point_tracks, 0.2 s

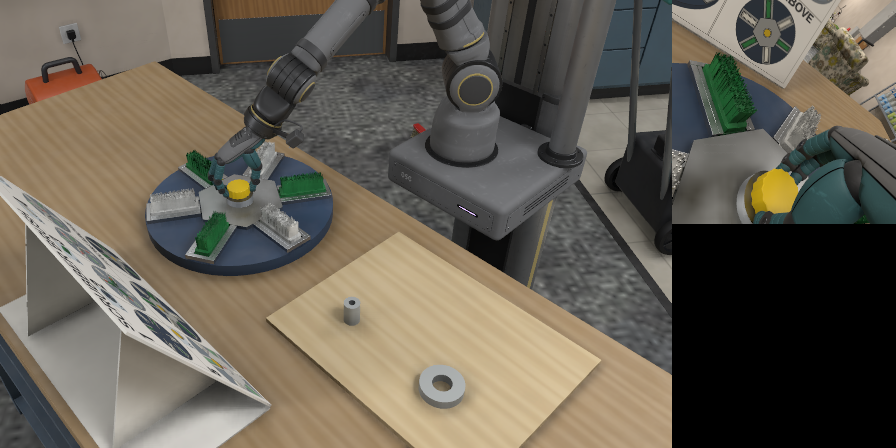R -168 -63 1138, 3 77 64, -98 15 -14, 32, tips 13 19 103, 18 64 105, 3 64 104. Base. Camera 726, 0 -77 -63
0: (229.9, 127.6, 1.062)
1: (253.7, 185.0, 1.142)
2: (224.0, 189.2, 1.134)
3: (0.013, 0.019, 0.103)
4: (0.018, 0.064, 0.105)
5: (0.003, 0.064, 0.104)
base: (0.000, 0.000, 0.000)

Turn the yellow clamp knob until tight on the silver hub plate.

0: (229.9, 126.5, 1.061)
1: (246.8, 188.6, 1.131)
2: (228.2, 183.6, 1.143)
3: (0.018, 0.051, 0.091)
4: (0.017, 0.040, 0.098)
5: (0.004, 0.053, 0.102)
